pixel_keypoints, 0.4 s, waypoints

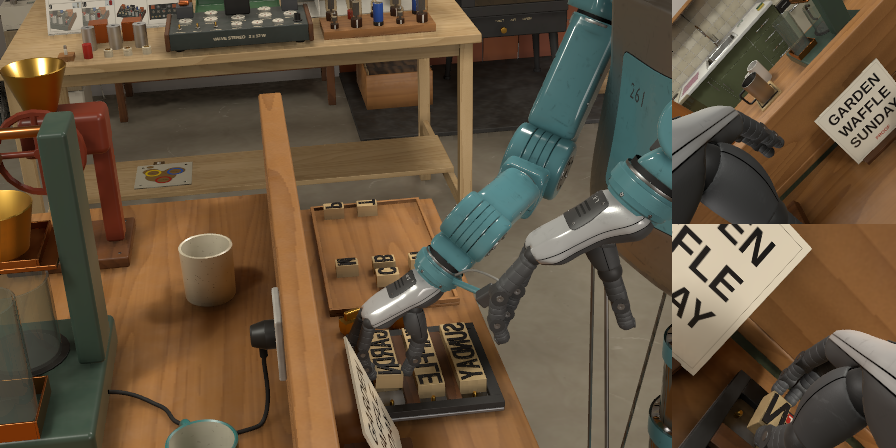R 69 188 1408, -2 90 44, -99 3 -10, 31, tips 15 24 125, 21 69 125, 4 70 125. L 214 91 1013, 5 90 44, 100 -5 0, 96, tips 15 12 123, 21 -106 124, 4 -106 125. Base. Camera 853, -5 -90 -44

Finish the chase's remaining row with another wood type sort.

R562602503566720504539719504t502517496i499490498m501495499 L731471500 B500500500
